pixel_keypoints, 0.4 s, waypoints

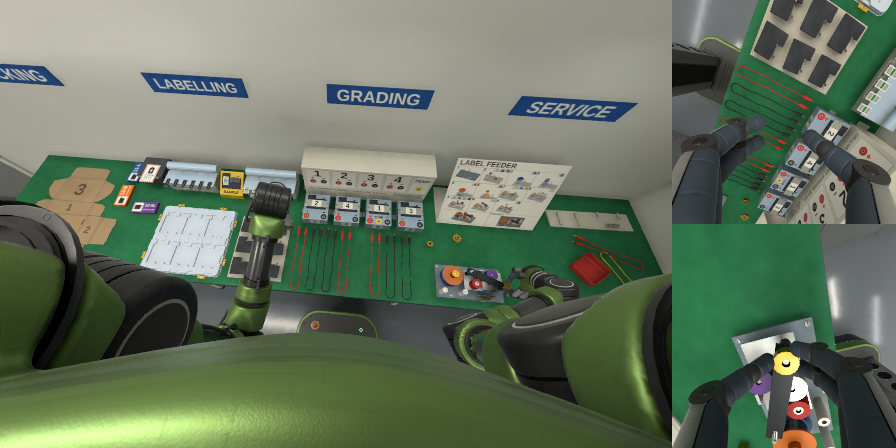R 640 228 908, 1 42 91, -26 87 -41, 17, tips 0 -17 144, 12 14 145, -12 18 146. L -161 -20 781, 0 42 91, -28 -87 41, 38, tips 0 28 145, 12 -27 147, -12 -27 147. Base. Camera 1010, 0 -42 -91

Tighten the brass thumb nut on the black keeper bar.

R695579493672580496672600491t500497500i500503500m500503500 L440460500447476503450503498t500500500i500500500m500500500 B500500500
